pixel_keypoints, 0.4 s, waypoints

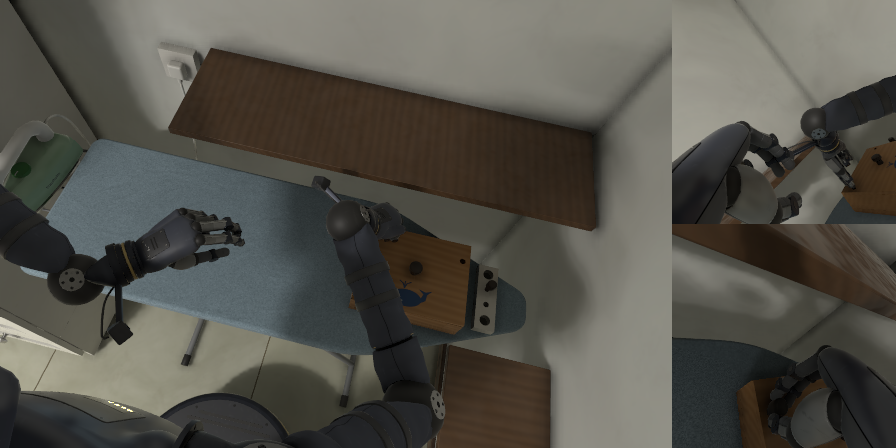R 81 22 970, -6 46 88, 79 -51 33, 11, tips 14 31 125, 23 57 125, 6 57 125, -10 43 56, -22 42 51. L -176 35 745, 62 3 79, -64 60 48, 24, tips 15 -27 124, 23 -67 125, 7 -66 125, -10 -40 66, -21 -39 60. Base. Camera 1833, 7 -47 -88

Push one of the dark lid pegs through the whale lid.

R545474507533519508540512504t503520494i498488495m500492495r500500500l500500500 L326531500387541499399519502t500500500i500500500m500500500r500500500l500500500 B500500500
